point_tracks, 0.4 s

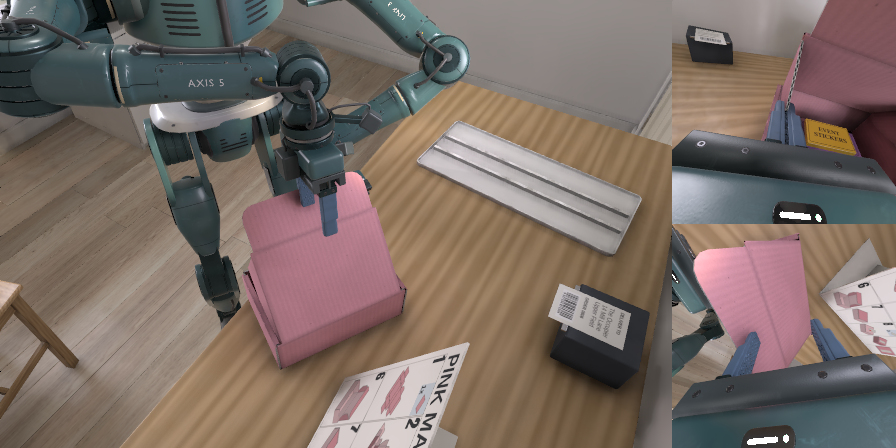R -26 -18 686, 7 77 63, 43 55 -72, 70. L 52 19 833, 48 77 -42, -86 34 -37, 2. Base. Camera 744, 0 -66 -75
0: (308.4, 138.2, 0.610)
1: (305.1, 195.3, 0.718)
2: (330.2, 227.8, 0.654)
10: (331.7, 184.1, 0.883)
11: (359.0, 235.6, 0.829)
12: (369.2, 231.4, 0.837)
base: (0.000, 0.000, 0.000)

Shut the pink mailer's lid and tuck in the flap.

0: (303.0, 155.7, 0.655)
1: (301.4, 207.0, 0.763)
2: (324.3, 238.4, 0.698)
10: (331.1, 184.5, 0.883)
11: (359.3, 235.4, 0.828)
12: (368.7, 231.4, 0.835)
